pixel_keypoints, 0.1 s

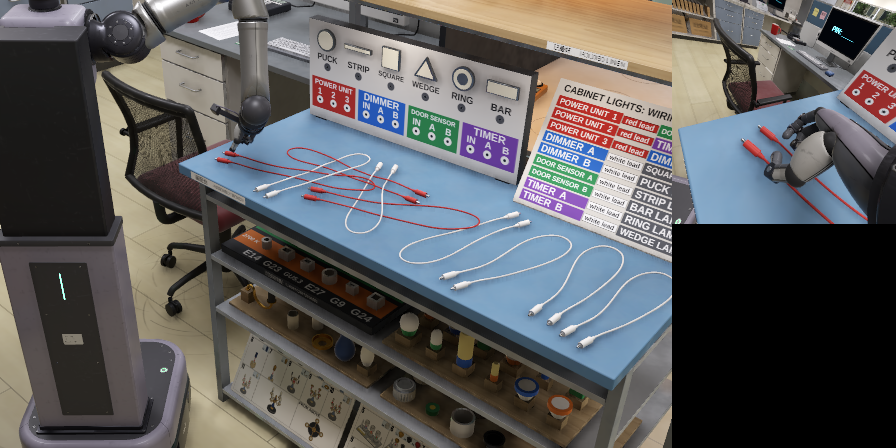R -253 -193 2027, -45 70 55, 21 -51 83, 13, tips 14 21 90, 14 57 92, 5 36 63, -8 34 56. Base. Camera 1796, 1 -85 -52

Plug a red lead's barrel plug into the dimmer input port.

R418330501395391499401381502t500500500i500500500m500500499r500500499 B500500500
